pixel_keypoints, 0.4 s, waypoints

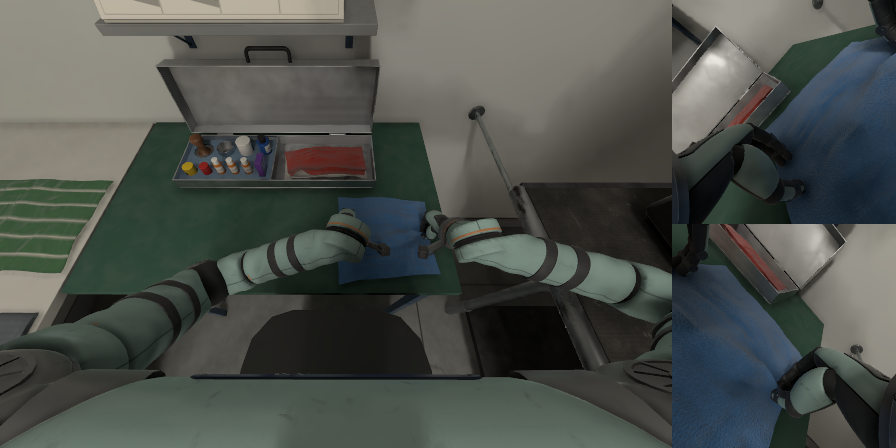R 229 27 584, 0 47 88, 0 -88 47, 0, tips 14 37 102, 15 49 105, 4 47 104. L 29 22 585, 0 47 88, 0 88 -47, 28, tips 12 -19 104, 18 -59 105, 4 -61 106. Base. Head 0 54. Camera 543, 0 -47 -88

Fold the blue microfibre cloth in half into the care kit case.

R609474471589516478588505478t502519491i502485494m500494497 L514475487512526487511497493t501504500i500496500m500497499 B500499500
